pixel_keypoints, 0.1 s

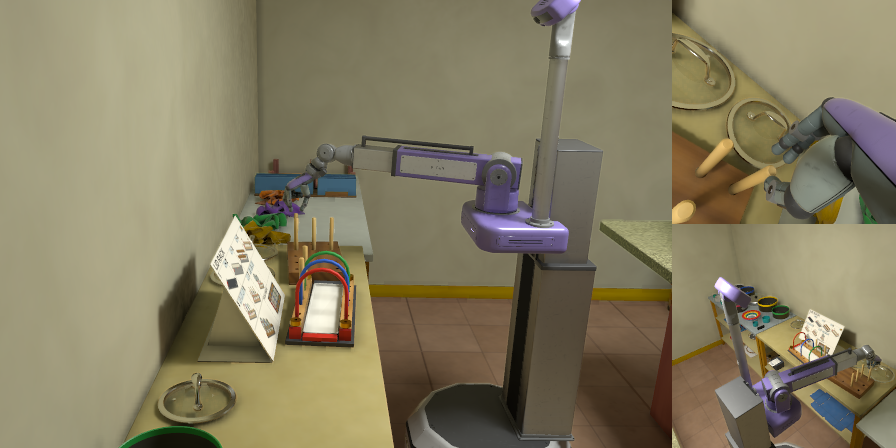R -145 -59 2338, -2 96 29, -100 -1 -2, 23, tips 15 29 121, 24 67 123, 6 67 123, -8 31 78, -18 33 70. Base. Camera 1659, 2 -96 -29

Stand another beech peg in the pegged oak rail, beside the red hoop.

R460436503467484503453483503t500500500i500500500m500500500r500500500l500500500 B500500500
